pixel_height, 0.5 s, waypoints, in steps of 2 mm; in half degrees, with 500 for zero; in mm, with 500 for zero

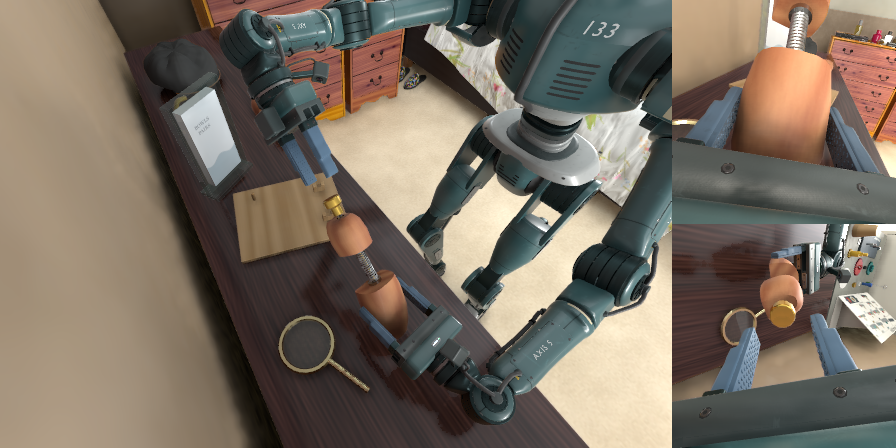R -45 365 367, 43 70 -56, 61 -69 -39, 50. L 57 542 233, -67 -5 74, 74 7 67, 75. Camera 1520, -4 81 59, 100 5 0

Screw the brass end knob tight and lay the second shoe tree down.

R330199560500500500493 L383298490501500501488
